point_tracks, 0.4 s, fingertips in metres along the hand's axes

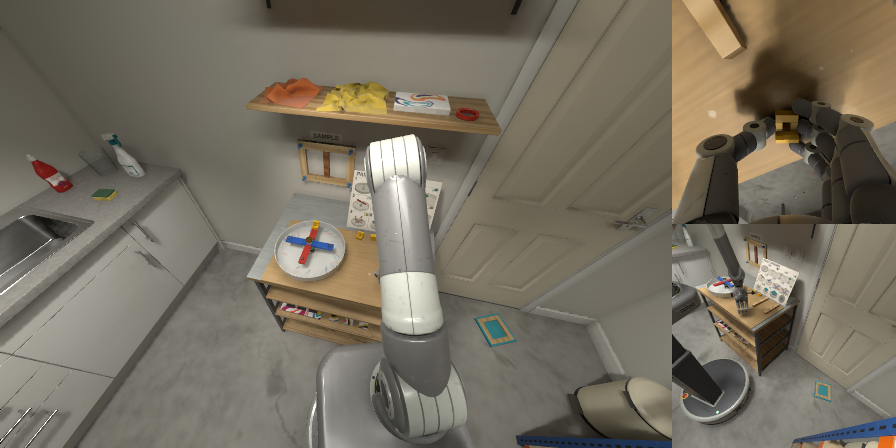R 220 270 951, 0 67 74, 70 52 -48, 25, tips 0 -22 174, 30 19 176, 0 26 178, -30 19 176. Base. Camera 1759, 0 -67 -74
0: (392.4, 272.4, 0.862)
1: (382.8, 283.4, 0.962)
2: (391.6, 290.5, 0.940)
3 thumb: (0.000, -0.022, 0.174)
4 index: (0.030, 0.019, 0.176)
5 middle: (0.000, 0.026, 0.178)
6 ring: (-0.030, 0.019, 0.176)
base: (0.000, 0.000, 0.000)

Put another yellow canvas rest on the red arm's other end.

0: (392.7, 272.2, 0.861)
1: (384.5, 284.3, 0.957)
2: (390.3, 289.1, 0.942)
3 thumb: (0.000, -0.015, 0.173)
4 index: (0.030, 0.017, 0.177)
5 middle: (0.000, 0.015, 0.175)
6 ring: (-0.030, 0.018, 0.177)
